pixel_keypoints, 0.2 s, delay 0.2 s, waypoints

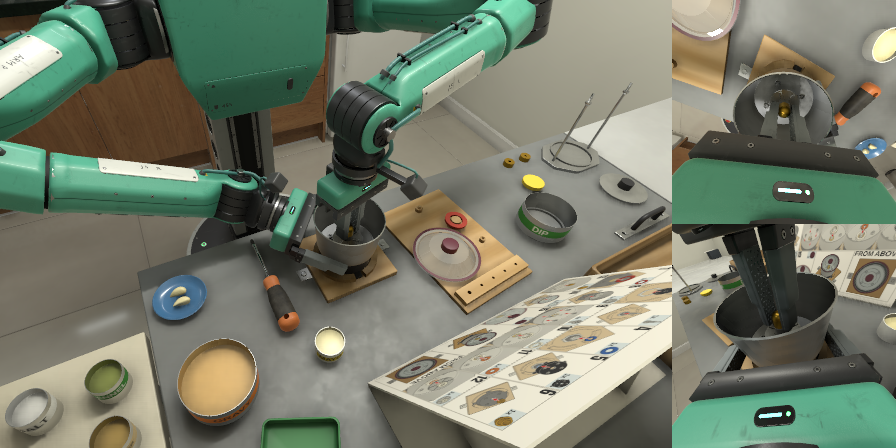R 18 31 650, 92 37 8, -23 72 -66, 105. L 20 6 622, -6 67 74, -72 49 -50, 17. Base. Camera 550, 6 -67 -74

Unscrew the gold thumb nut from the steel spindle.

R445487502516491497501564506 L518421499509510504512498495 B500500500
